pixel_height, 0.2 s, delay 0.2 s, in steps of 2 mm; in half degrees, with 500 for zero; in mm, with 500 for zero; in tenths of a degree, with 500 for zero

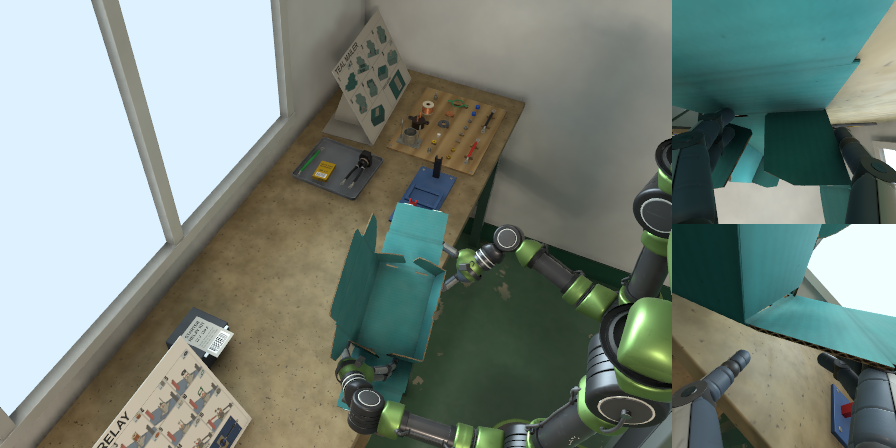R 242 1366 1067, -95 24 18, -5 -71 70, 74, tips 0 -46 146, 12 45 146, -12 45 147. L 85 1406 820, 37 52 77, -86 -12 49, 111, tips 0 66 147, 12 -62 148, -12 -63 148. Base. Camera 2243, 0 75 67, 100 0 0

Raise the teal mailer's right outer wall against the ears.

R419265443524471507501t500500500i500500501m500500500 L370352418500500500505t500501500i500496499m500498499 B500500500
